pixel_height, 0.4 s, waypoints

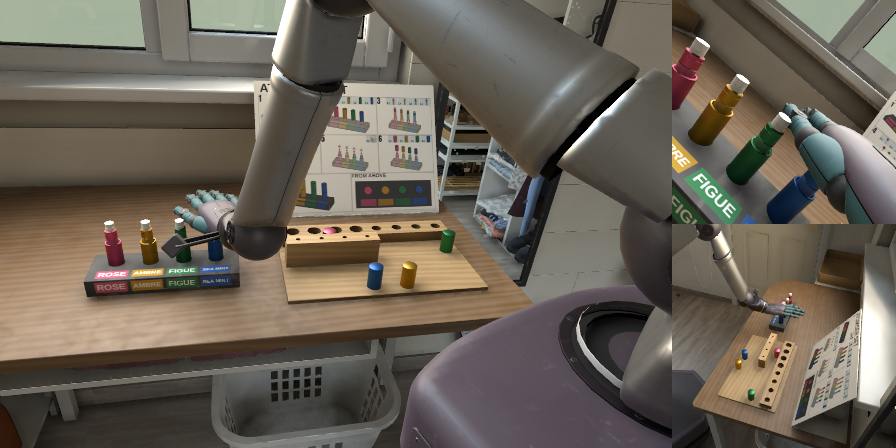R -195 438 703, -23 88 41, -44 -47 77, 30, tips 56 104 75, 27 143 97, 4 154 102, -17 145 97, -39 123 85. Camera 479, 3 47 88, 100 -7 0

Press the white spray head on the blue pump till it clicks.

R209251029500500500501t500501500i500500500m500500500r499500500l500500500
